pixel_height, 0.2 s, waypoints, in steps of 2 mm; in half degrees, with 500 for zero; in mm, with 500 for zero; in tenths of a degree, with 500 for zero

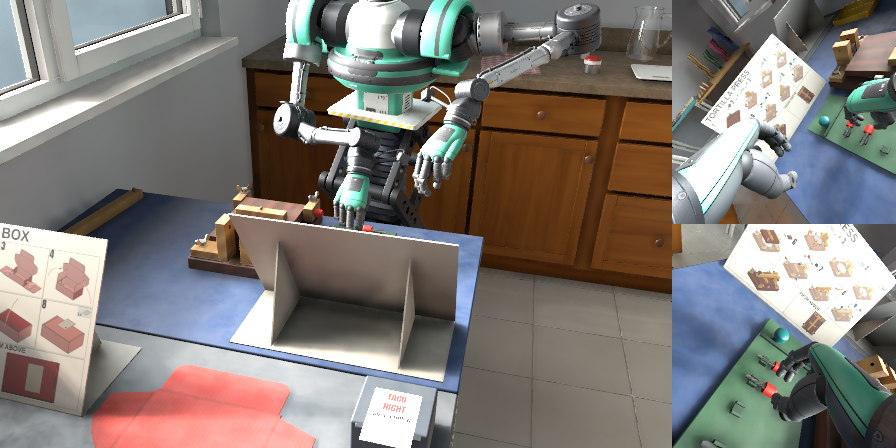R 55 734 1363, -1 100 0, -27 0 -96, 24, tips 15 28 124, 24 67 125, 6 66 125, -10 41 66, -21 39 60. L 211 575 1281, 0 100 -1, 68 1 73, 30, tips 15 -24 124, 24 -69 125, 6 -69 126, -10 -40 66, -22 -39 59. Base. Camera 1542, 0 46 89, 100 0 0

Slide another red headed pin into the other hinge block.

R357234400500500499499t500499500i501500500m500499500r500500500l500500500 L430185484500499500501t500500500r500500499l500500500 B500500500
